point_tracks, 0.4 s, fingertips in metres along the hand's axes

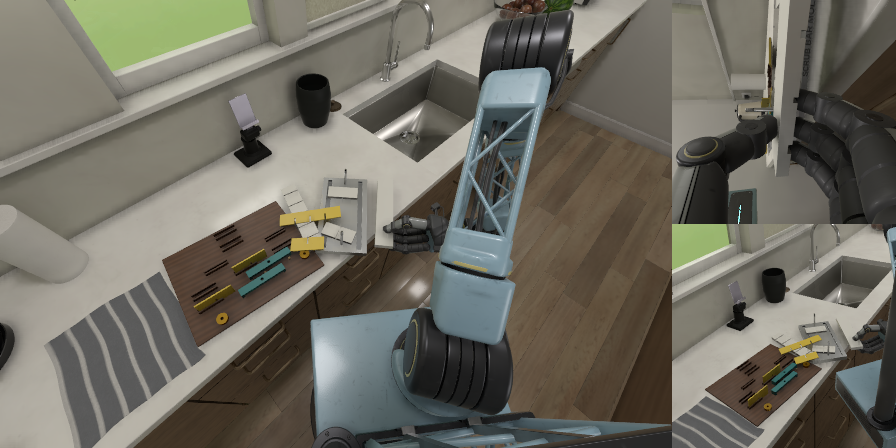R 167 25 843, -98 1 21, 18 56 81, 8, tips 0 -17 175, 30 15 178, 0 15 178, -30 14 177. Camera 1677, 0 -55 -83
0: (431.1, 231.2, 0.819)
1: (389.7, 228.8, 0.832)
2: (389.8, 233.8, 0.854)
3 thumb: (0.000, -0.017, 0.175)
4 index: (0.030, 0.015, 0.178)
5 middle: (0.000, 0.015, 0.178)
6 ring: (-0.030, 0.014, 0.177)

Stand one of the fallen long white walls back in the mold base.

0: (432.6, 229.1, 0.808)
1: (390.6, 227.5, 0.824)
2: (390.7, 231.1, 0.840)
3 thumb: (0.000, 0.010, 0.162)
4 index: (0.030, 0.002, 0.172)
5 middle: (0.000, 0.000, 0.172)
6 ring: (-0.030, 0.001, 0.172)
